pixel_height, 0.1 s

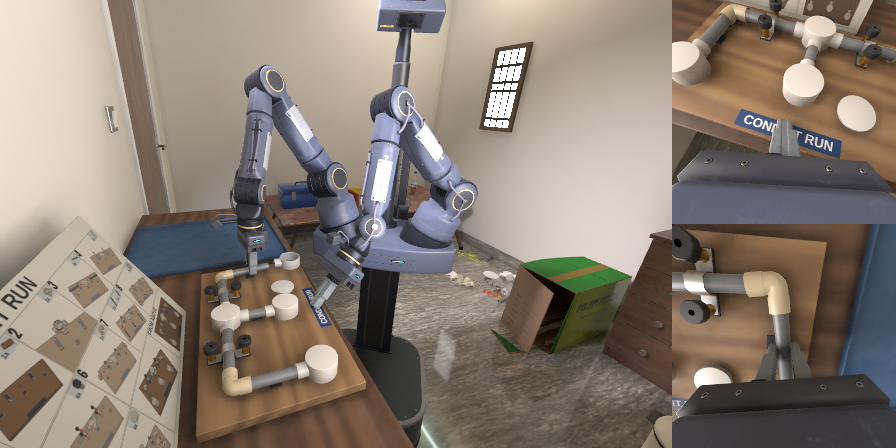R -224 439 759, -3 100 -2, -51 0 86, 19. L -28 442 612, -56 73 -39, -58 -1 82, 0. Base. Camera 478, 1 36 93, 100 -4 0

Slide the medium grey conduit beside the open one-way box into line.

R245268039499500501481 L318307016503500495500 B500500500
